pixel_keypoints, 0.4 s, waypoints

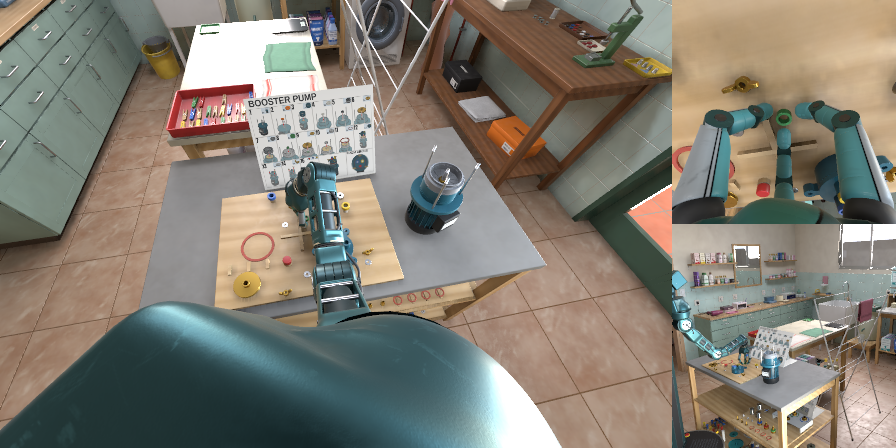R -100 -23 844, 0 54 84, 85 44 -29, 32, tips 0 -24 152, 21 12 152, -21 12 152. Base. Head 34 57. Camera 725, 0 -54 -84

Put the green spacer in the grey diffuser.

R465453500464484498474492501t500506500i495497500m505497500 B500500500 E499500
